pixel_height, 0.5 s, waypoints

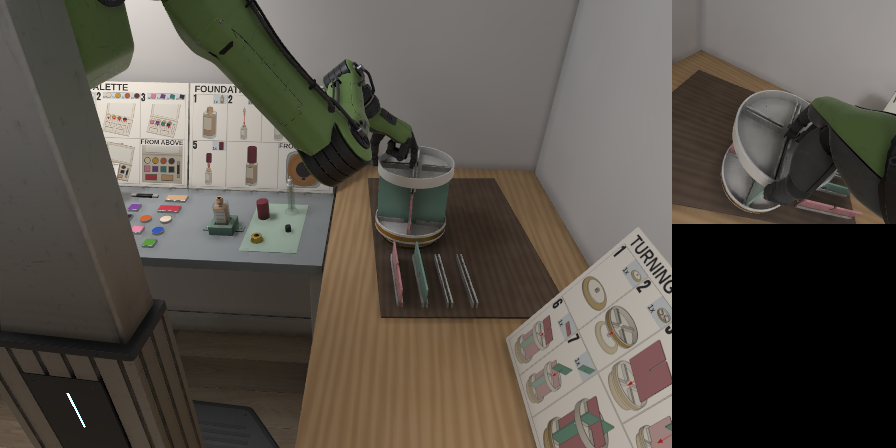R 130 474 967, 5 99 13, 98 -2 -21, 43, tips 14 7 124, 15 87 125, 6 44 63, -10 42 56. Base. Camera 670, 0 55 83, 100 0 0

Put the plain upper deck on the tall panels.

R393168178500500499485t502520498i501479499m500500500r500500500 B500500500
